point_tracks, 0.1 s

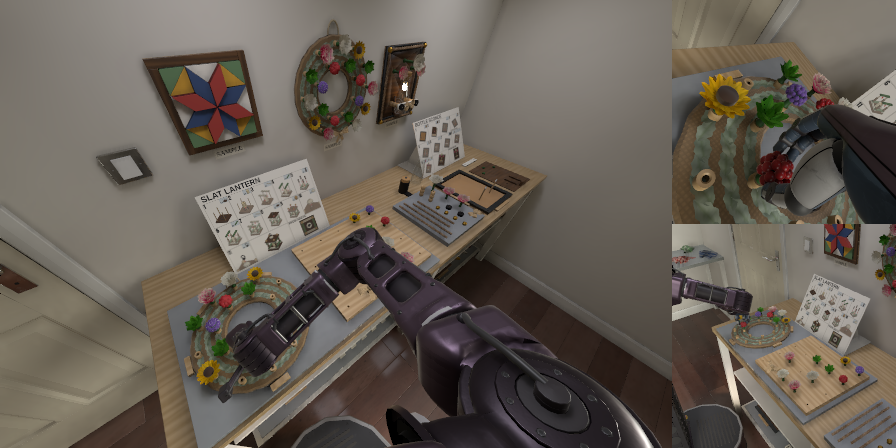R -226 318 570, -1 72 70, -78 -44 45, 29, tips 12 19 104, 20 60 105, 4 60 105, -8 36 47, -18 35 43. Base. Head -26 44. Camera 709, 0 -72 -69
0: (229.5, 331.7, 0.486)
1: (250.6, 356.9, 0.559)
2: (238.9, 343.4, 0.581)
3: (0.012, 0.019, 0.104)
4: (0.020, 0.060, 0.105)
5: (0.004, 0.060, 0.105)
6: (-0.008, 0.036, 0.047)
7: (-0.018, 0.035, 0.043)
base: (0.000, 0.000, 0.000)
head: (-0.452, 0.768)

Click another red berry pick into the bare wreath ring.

0: (228.6, 330.2, 0.485)
1: (248.2, 353.7, 0.561)
2: (240.1, 344.4, 0.576)
3: (0.017, 0.058, 0.085)
4: (0.017, 0.039, 0.098)
5: (0.004, 0.041, 0.097)
head: (-0.451, 0.768)
